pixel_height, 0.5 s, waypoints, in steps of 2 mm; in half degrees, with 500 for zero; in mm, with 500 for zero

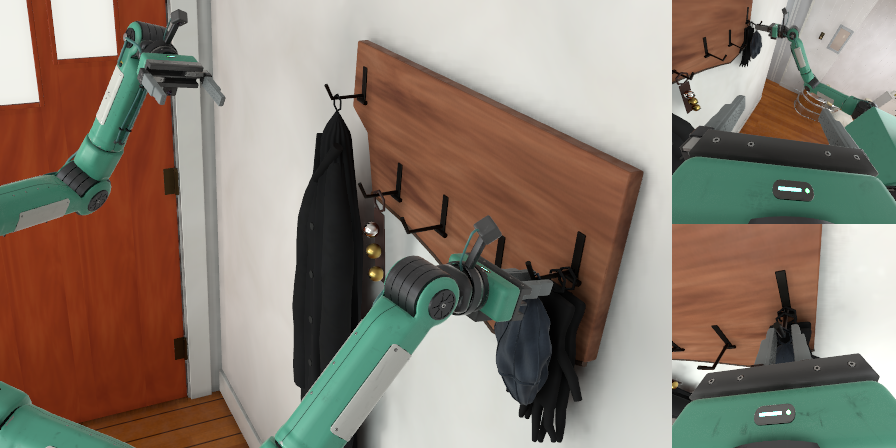R 296 545 952, 83 21 52, 53 0 -85, 22. L -250 442 1412, 53 29 -80, -79 -18 -59, 110. Camera 2087, 2 44 90, 100 -4 0

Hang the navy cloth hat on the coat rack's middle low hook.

R533277775486506523491 L190097823
